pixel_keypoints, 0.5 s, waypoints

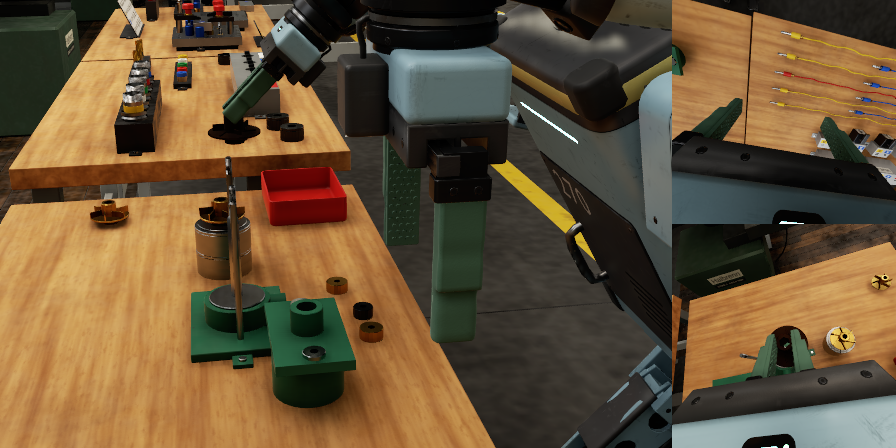R -122 -139 1018, -69 70 18, -13 -36 93, 20. L 48 22 458, 1 93 37, 13 36 -92, 110. Base. Camera 516, -1 -93 -37

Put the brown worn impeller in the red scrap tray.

R482231649423328655423320645 L594226501618642501563494501 B500500500
